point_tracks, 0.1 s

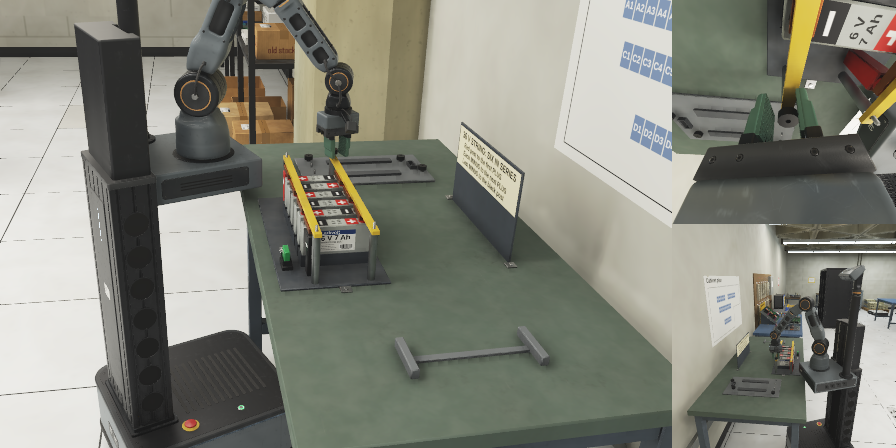R 2 -187 1808, -4 91 42, -88 17 -45, 29. Base. Camera 739, 4 -90 -42
0: (337.4, 104.7, 1.758)
1: (344.0, 149.1, 1.819)
2: (327.2, 151.5, 1.797)
base: (0.000, 0.000, 0.000)

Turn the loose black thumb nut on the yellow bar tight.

0: (333.5, 102.1, 1.779)
1: (340.1, 146.1, 1.840)
2: (323.7, 148.4, 1.818)
